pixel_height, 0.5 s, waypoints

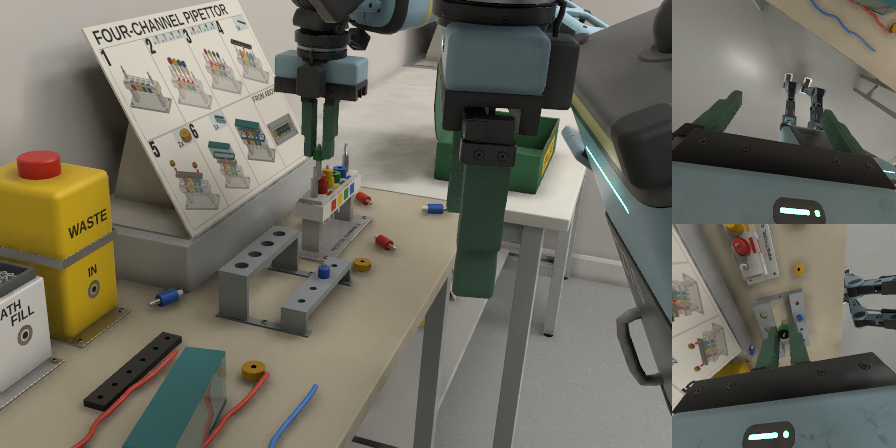R -10 307 1015, 0 100 0, 94 0 -35, 14. L 84 177 431, 0 100 0, 10 0 99, 110. Base. Camera 502, 1 38 93, 100 -4 0

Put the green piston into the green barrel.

R334126180501500500486 L468228325 B500500500
